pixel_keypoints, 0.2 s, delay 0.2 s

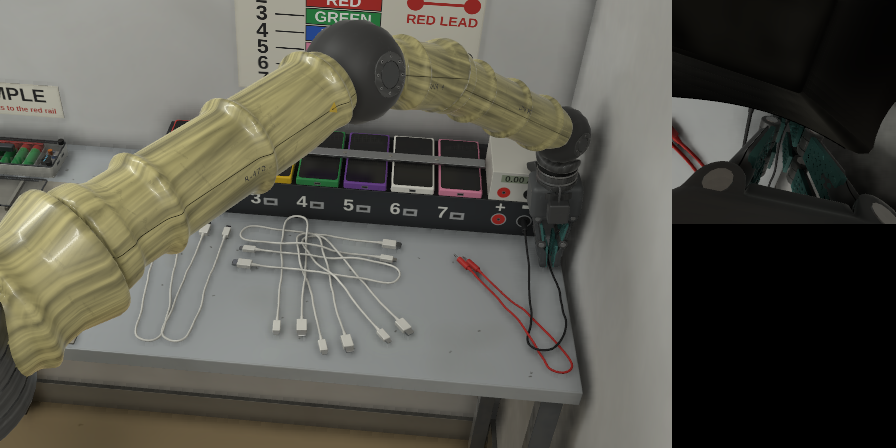R 361 44 1451, 6 79 61, 100 -2 -8, 9. Base. Camera 974, 3 -77 -64

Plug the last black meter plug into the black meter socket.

R719438491706526491718526491 B500500500
